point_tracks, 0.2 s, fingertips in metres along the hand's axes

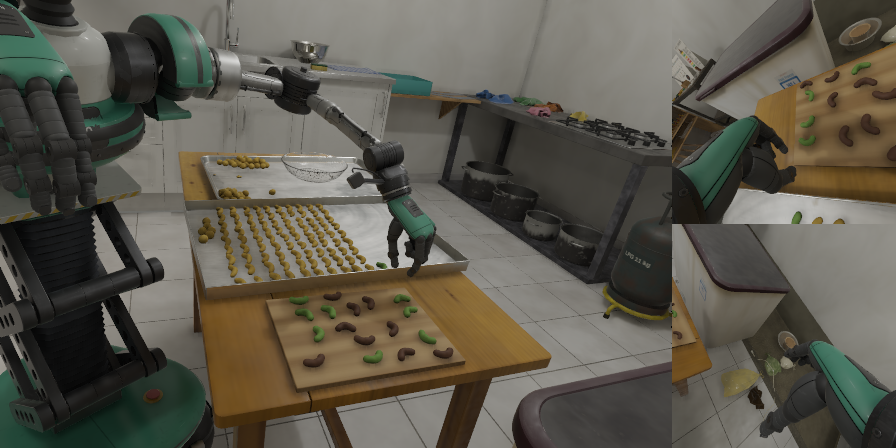R -249 -45 389, -13 90 41, 76 35 -54, 96, tips 15 -12 123, 21 106 124, 4 106 125, -13 107 122, -28 104 102. L 134 84 894, -13 89 43, -73 -38 57, 11, tips 15 -29 124, 15 -66 126, 6 -44 74, -9 -41 66, -22 -39 60. Base. Camera 490, 13 -90 -41
0: (26.0, 20.8, 0.340)
1: (21.4, 153.1, 0.420)
2: (78.0, 192.6, 0.358)
3 thumb: (0.015, -0.012, 0.123)
4 index: (0.021, 0.106, 0.124)
5 middle: (0.004, 0.106, 0.125)
6 ring: (-0.013, 0.107, 0.122)
7 little: (-0.028, 0.104, 0.102)
10: (414.5, 210.6, 0.843)
11: (395.8, 261.8, 0.903)
12: (408.5, 268.6, 0.885)
13 thumb: (0.015, -0.029, 0.124)
14 index: (0.015, -0.066, 0.126)
15 middle: (0.006, -0.044, 0.074)
16 ring: (-0.009, -0.041, 0.066)
17 little: (-0.022, -0.039, 0.060)
base: (0.000, 0.000, 0.000)

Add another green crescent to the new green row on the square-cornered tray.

0: (26.0, 20.8, 0.340)
1: (21.4, 153.2, 0.420)
2: (78.0, 192.7, 0.358)
10: (416.8, 213.7, 0.831)
11: (398.8, 265.0, 0.894)
12: (410.0, 272.7, 0.872)
13 thumb: (0.015, -0.028, 0.124)
14 index: (0.014, -0.066, 0.125)
